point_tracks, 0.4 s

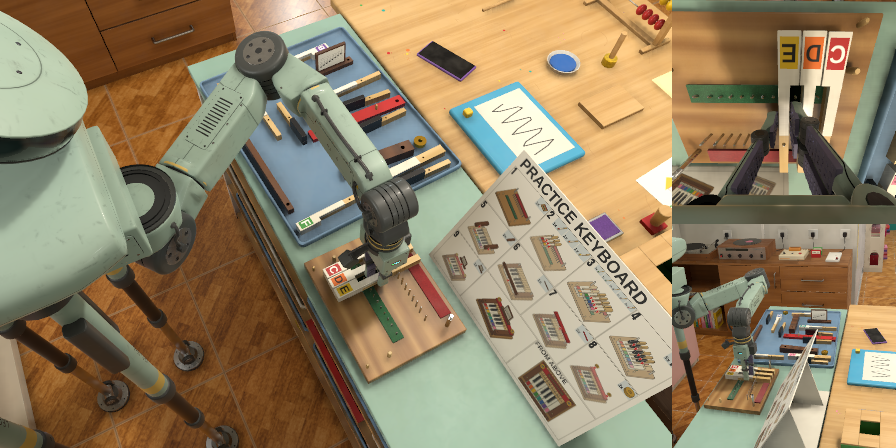R 84 96 1055, 1 51 86, -46 -76 45, 15. Base. Camera 1012, 0 -51 -86
0: (382.8, 242.8, 0.952)
1: (383.1, 279.7, 1.047)
2: (374.0, 265.1, 1.063)
base: (0.000, 0.000, 0.000)

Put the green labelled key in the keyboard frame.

0: (380.6, 231.0, 0.937)
1: (382.3, 271.5, 1.030)
2: (370.8, 253.1, 1.050)
